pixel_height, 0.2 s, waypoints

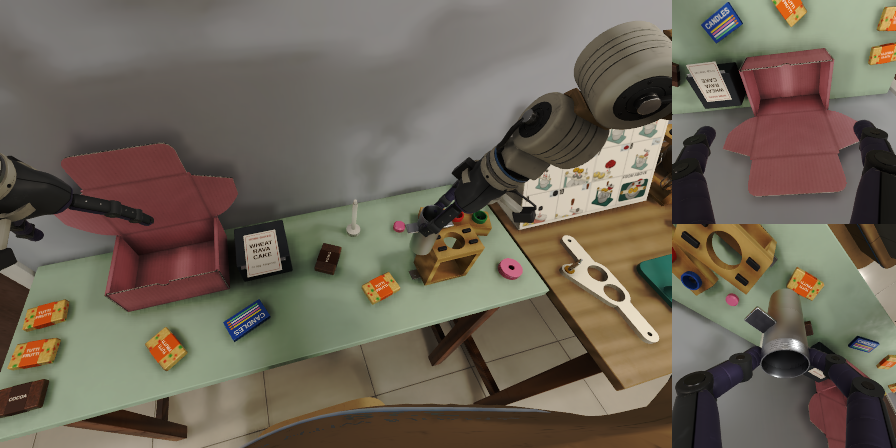R 169 431 345, -33 92 23, -57 0 -82, 36, tips 0 -26 145, 0 27 146. L -350 358 268, -6 94 33, -98 0 -18, 126, tips 0 75 146, 0 -74 147. Base. Camera 690, 0 80 61, 100 0 0

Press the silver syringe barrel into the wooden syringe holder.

R457204267500500499486t500534484i500451471 L088225333 B500500500
